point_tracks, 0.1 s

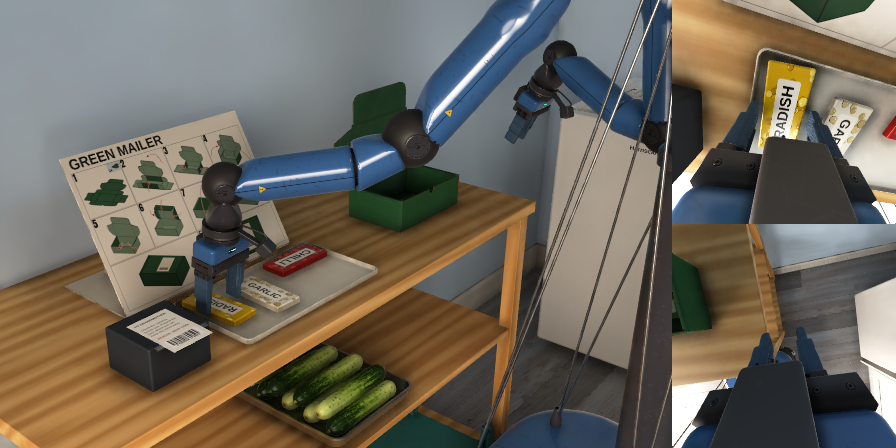R 439 -218 2029, -31 72 62, 65 -32 70, 34. L -208 131 1479, -11 88 46, 58 -32 75, 67. Base. Camera 731, 0 -92 -39
0: (538.0, 93.2, 1.955)
1: (509.6, 136.2, 2.010)
2: (520.6, 130.8, 2.048)
10: (220.8, 237.7, 1.424)
11: (234.2, 287.4, 1.511)
12: (200.6, 306.3, 1.447)
base: (0.000, 0.000, 0.000)

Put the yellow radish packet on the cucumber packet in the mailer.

10: (221.1, 242.1, 1.427)
11: (234.2, 291.4, 1.515)
12: (200.7, 310.3, 1.450)
